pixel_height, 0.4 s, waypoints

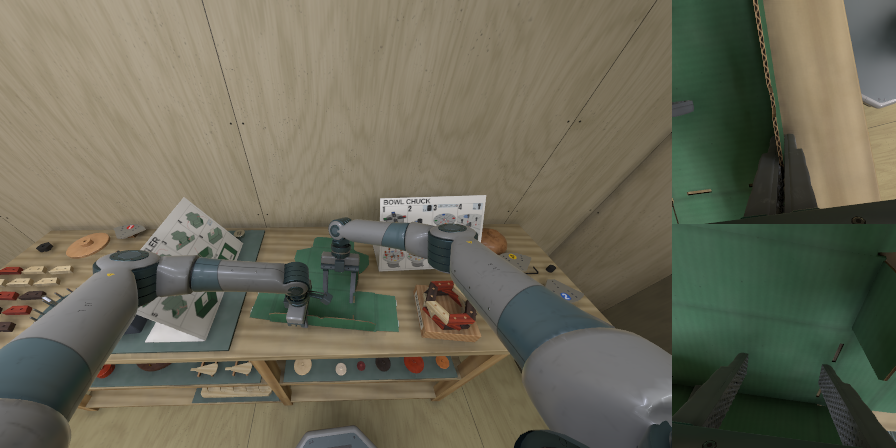R 10 741 421, -4 88 -47, 100 0 -9, 80. L -104 754 336, 0 100 1, -10 1 -100, 3. Base. Camera 771, 0 67 74, 100 0 0

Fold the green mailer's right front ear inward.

R360295069532499498500 L304322016500499500497 B500500500
